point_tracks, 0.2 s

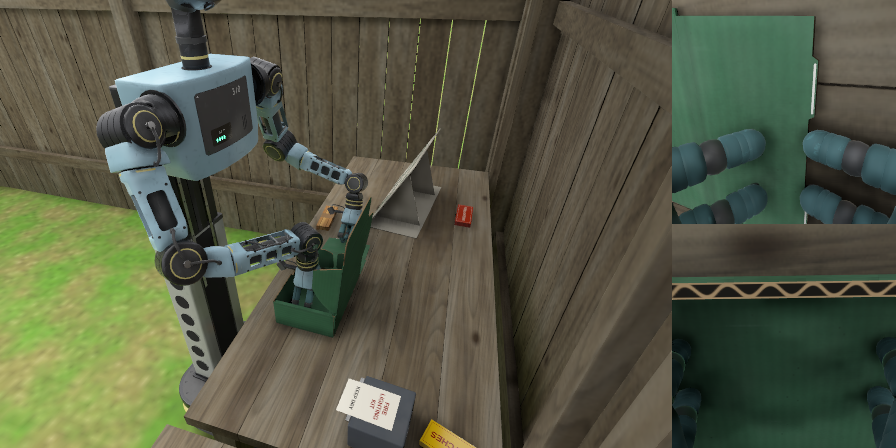R -74 220 1097, 1 83 56, 32 -53 78, 112, tips 18 -67 131, 19 67 131, -19 66 131, -19 -67 131. L 46 74 1342, -11 97 23, 30 -18 94, 19, tips 19 18 109, 19 -18 109, -19 -17 109, -19 17 109. Base. Camera 808, -1 -83 -56
0: (307.0, 267.7, 1.030)
1: (300.1, 316.2, 1.046)
2: (317.3, 284.6, 1.149)
3: (0.018, -0.067, 0.131)
4: (0.019, 0.067, 0.131)
5: (-0.019, 0.066, 0.131)
6: (-0.019, -0.067, 0.131)
10: (352.1, 210.8, 1.315)
11: (349.5, 242.8, 1.360)
12: (346.5, 245.4, 1.324)
13: (0.019, 0.018, 0.109)
14: (0.019, -0.018, 0.109)
15: (-0.019, -0.017, 0.109)
16: (-0.019, 0.017, 0.109)
base: (0.000, 0.000, 0.000)

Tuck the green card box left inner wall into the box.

0: (306.4, 270.5, 1.033)
1: (299.7, 317.5, 1.052)
2: (316.0, 288.3, 1.148)
3: (0.019, -0.064, 0.132)
4: (0.019, 0.060, 0.133)
5: (-0.019, 0.061, 0.133)
6: (-0.019, -0.065, 0.132)
10: (351.7, 209.1, 1.304)
11: (349.1, 241.4, 1.350)
12: (346.0, 244.0, 1.313)
15: (-0.019, -0.018, 0.109)
16: (-0.019, 0.018, 0.109)
